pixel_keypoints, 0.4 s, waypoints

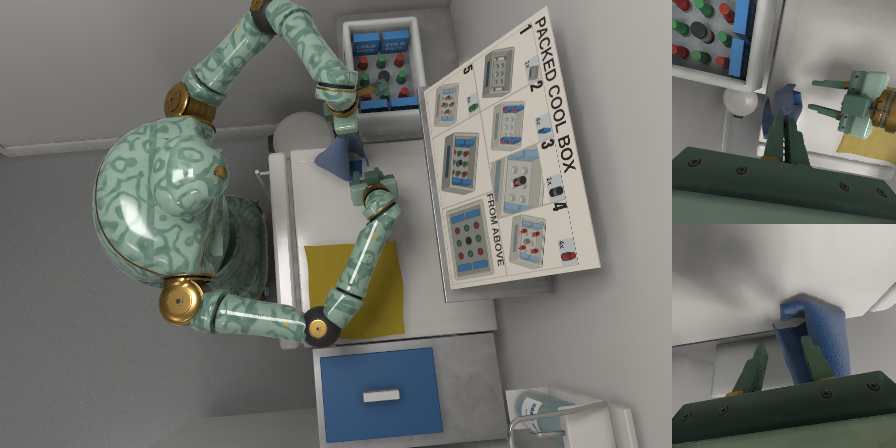R 80 -130 1235, -12 -49 86, -98 19 -3, 45. L 35 -229 1104, 16 18 97, 9 98 -19, 4. Base. Camera 1277, 0 -21 -98

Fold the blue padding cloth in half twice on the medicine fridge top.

R538446518545409511520412512 L506320500514358501513348499 B500500500
